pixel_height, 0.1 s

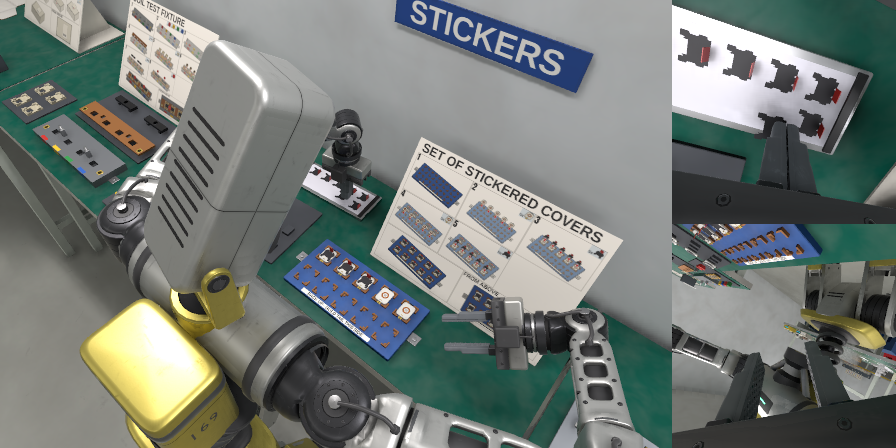R 198 743 385, -92 35 19, 8 61 -79, 39. L 24 854 829, 0 100 0, 84 0 -54, 0. Base. Camera 899, 0 76 65, 100 0 0

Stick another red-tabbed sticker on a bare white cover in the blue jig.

R450332155500500500500 L345196055500483500500 B500500500
